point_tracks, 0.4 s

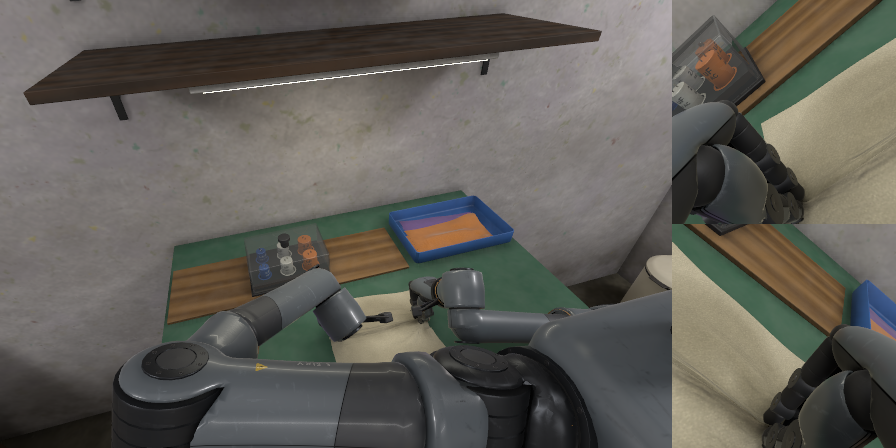R 200 217 858, 2 80 61, -25 -58 77, 0, tips 17 32 123, 23 46 123, 6 44 123, -13 42 57. L 7 250 824, 4 79 61, 24 59 -77, 0, tips 15 -36 125, 23 -46 124, 6 -46 124, -13 -41 58. Base. Camera 715, -4 -80 -61
0: (424.0, 277.7, 0.785)
1: (419.4, 315.6, 0.850)
2: (415.9, 309.2, 0.866)
3: (0.017, 0.032, 0.123)
4: (0.023, 0.046, 0.123)
5: (0.006, 0.044, 0.123)
6: (-0.013, 0.042, 0.057)
10: (336.1, 296.2, 0.750)
11: (339.2, 333.8, 0.816)
12: (337.1, 326.8, 0.832)
13: (0.015, -0.036, 0.125)
14: (0.023, -0.046, 0.124)
15: (0.006, -0.046, 0.124)
16: (-0.013, -0.041, 0.058)
base: (0.000, 0.000, 0.000)

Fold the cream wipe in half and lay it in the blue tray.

0: (424.0, 273.0, 0.778)
1: (419.5, 311.7, 0.843)
2: (415.9, 305.3, 0.859)
3: (0.020, 0.056, 0.114)
4: (0.022, 0.034, 0.118)
5: (0.006, 0.035, 0.118)
6: (-0.013, 0.043, 0.057)
10: (335.8, 292.4, 0.744)
11: (338.9, 330.7, 0.810)
12: (336.7, 323.6, 0.825)
13: (0.020, -0.068, 0.111)
14: (0.023, -0.035, 0.118)
15: (0.006, -0.035, 0.117)
16: (-0.013, -0.042, 0.056)
